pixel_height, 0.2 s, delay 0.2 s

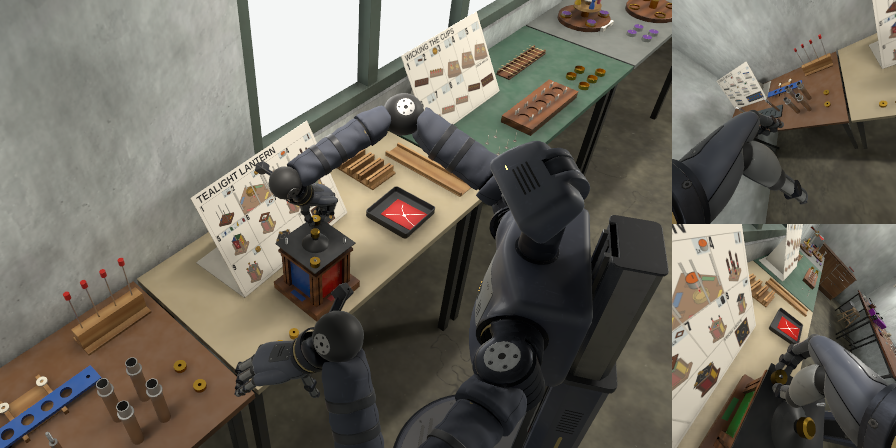R -52 1098 1139, 0 100 2, 69 -1 73, 17, tips 13 30 125, 24 62 125, 6 61 125, -10 43 56, -22 41 51. L -95 939 569, 0 100 0, 97 0 -26, 96, tips 15 12 123, 21 -106 124, 4 -106 125, -13 -107 122, -28 -104 102. Base. Camera 1287, 0 70 71, 100 0 0

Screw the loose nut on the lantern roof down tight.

R315216189498458500505t500497500i500503500m500503500r500500500l500500501 L280382348500500500500 B500500500
